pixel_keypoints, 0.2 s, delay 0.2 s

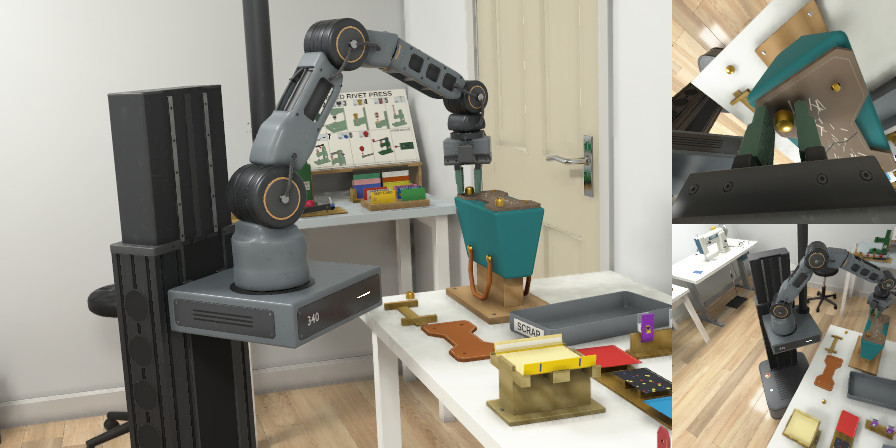R 281 -78 2026, 7 98 18, 97 -2 -23, 25. Base. Camera 543, -6 -98 -18

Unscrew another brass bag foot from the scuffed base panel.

R629359500623442505640444494 B500500500
